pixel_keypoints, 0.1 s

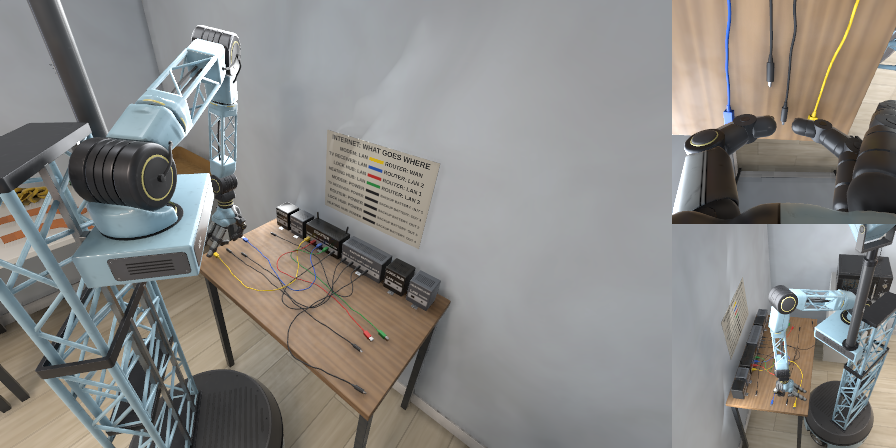R -461 76 1327, -7 86 50, -60 37 -71, 18, tips 0 -22 158, 30 121 160, 0 20 161, -30 125 157. Base. Camera 881, 5 -83 -55

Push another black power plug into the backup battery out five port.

R389488502397520506388527499t500500500i500504496m500500500r500500500 B500500500
